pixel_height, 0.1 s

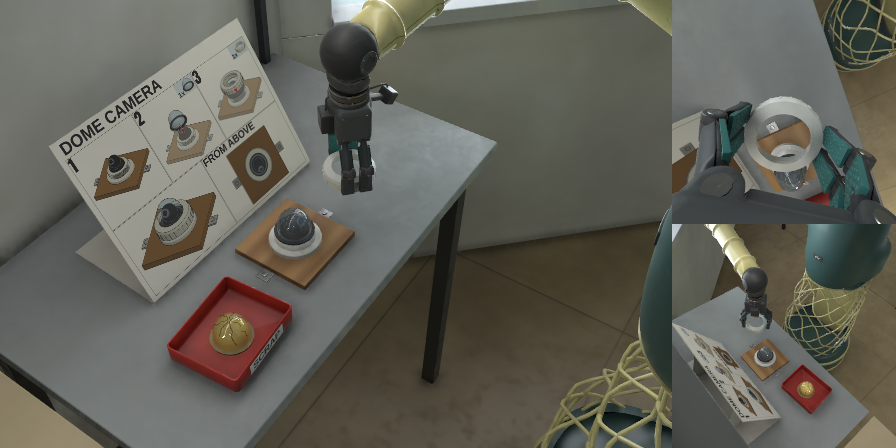R 11 898 981, 0 100 0, 22 0 -98, 87. Camera 1017, -1 73 69, 100 1 0

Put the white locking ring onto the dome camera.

R324178120500479500495
